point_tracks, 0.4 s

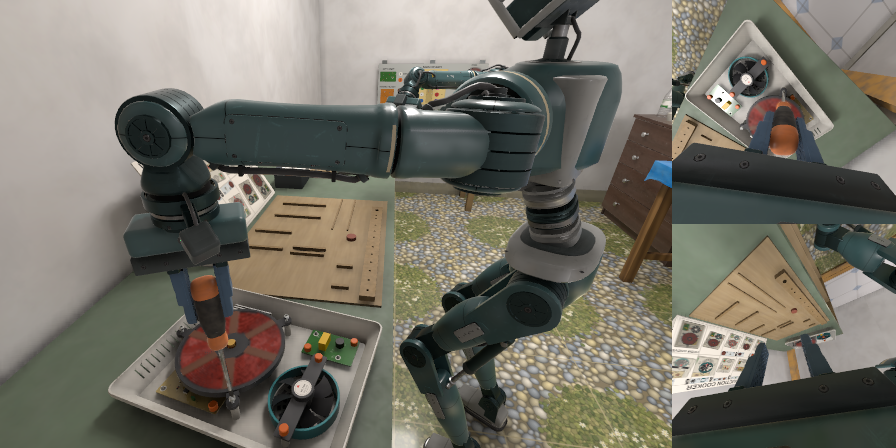R 178 -291 1080, -40 90 -19, 83 26 -50, 46. L -149 98 400, 1 88 47, -96 14 -25, 29. Base. Camera 1275, -1 -88 -47
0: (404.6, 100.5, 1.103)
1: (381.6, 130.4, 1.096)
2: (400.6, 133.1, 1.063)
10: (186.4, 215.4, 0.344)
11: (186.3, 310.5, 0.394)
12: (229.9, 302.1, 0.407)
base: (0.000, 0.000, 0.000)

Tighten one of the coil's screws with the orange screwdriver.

0: (404.6, 100.5, 1.103)
1: (381.6, 130.3, 1.096)
2: (400.6, 133.0, 1.063)
10: (188.2, 215.7, 0.344)
11: (200.0, 316.6, 0.386)
12: (219.2, 296.8, 0.416)
